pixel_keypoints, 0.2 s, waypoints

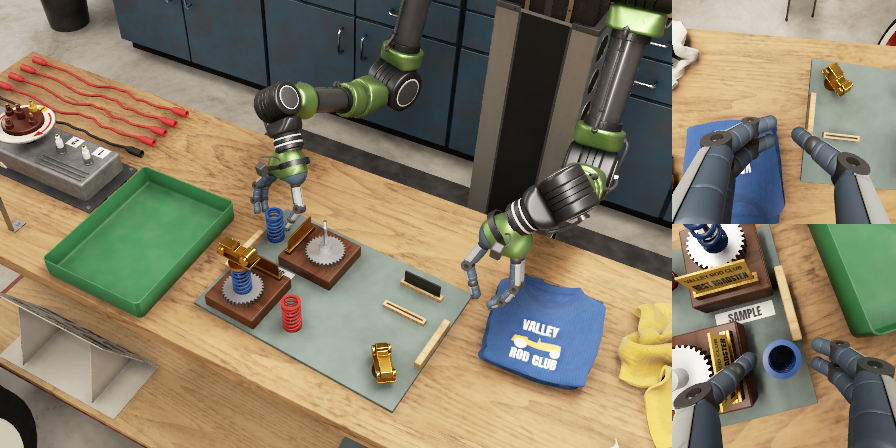R -129 -20 1658, -28 86 42, -73 -48 48, 59, tips 0 -39 146, 12 38 147, -12 37 147. L 260 123 1367, -23 89 40, -85 -38 36, 16, tips 0 17 146, 12 -16 147, -12 -16 147. Base. Camera 1232, -1 -71 -71

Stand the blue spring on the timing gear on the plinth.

R453411501449497503428475499t500506499i500495499m500495499 L669513500639599499656609501t500500500i500500500m500500500 B500500500
